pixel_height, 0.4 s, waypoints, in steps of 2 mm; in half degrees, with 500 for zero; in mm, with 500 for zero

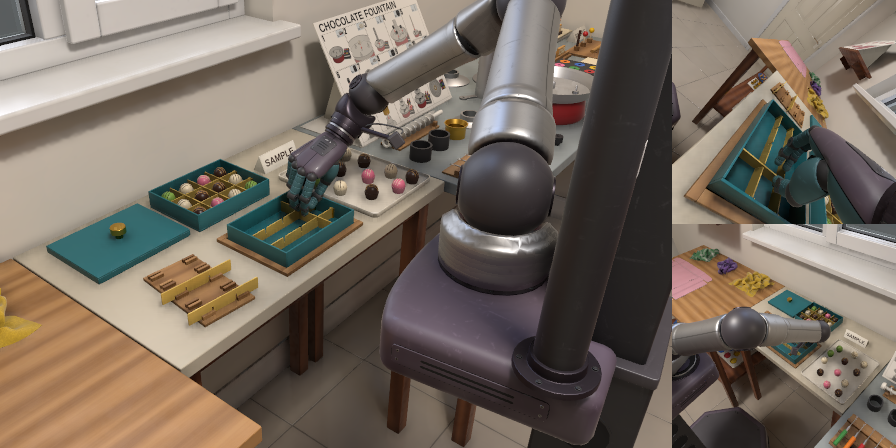R -43 628 1092, -26 97 3, -62 -14 -77, 12, tips 15 33 124, 23 61 126, 6 60 125, -9 40 65, -21 38 58. Camera 1430, 1 52 85, 100 -2 0

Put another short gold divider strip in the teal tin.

R291197417501528499500t500500500i500500500m500500500r500500500l500500500
